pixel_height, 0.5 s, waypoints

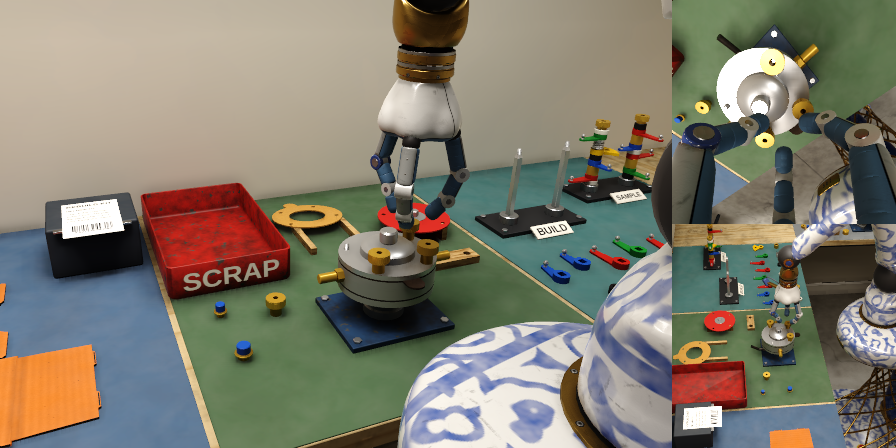R 94 270 631, -1 100 0, 66 0 -75, 33, tips 0 -24 146, 21 12 146, -21 12 146. Base. Camera 429, 1 42 91, 100 -3 0

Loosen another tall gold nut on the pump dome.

R428236125500570500501t500500500i500500500m501500500 B500500500
